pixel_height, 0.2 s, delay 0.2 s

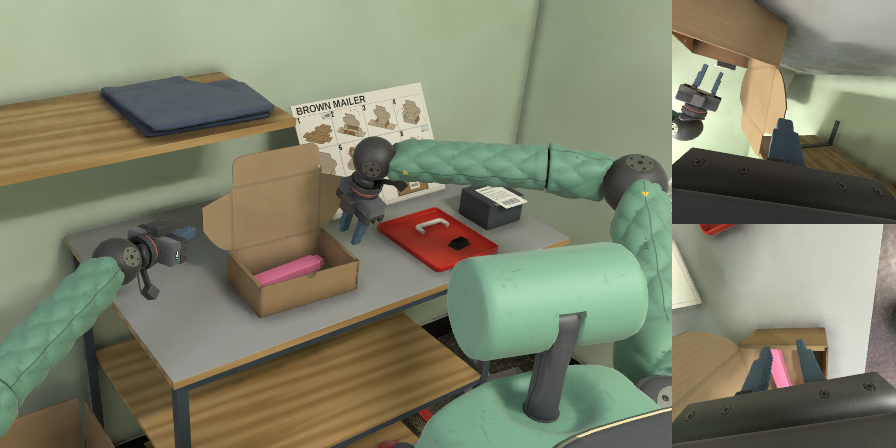R 75 856 1523, -17 96 22, 58 28 -77, 34. L -259 809 1409, 48 17 86, -88 0 48, 0. Base. Camera 972, 2 48 88, 100 -5 0

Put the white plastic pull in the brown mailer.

R384221113492503494500 L187232163500500500501 B500500500
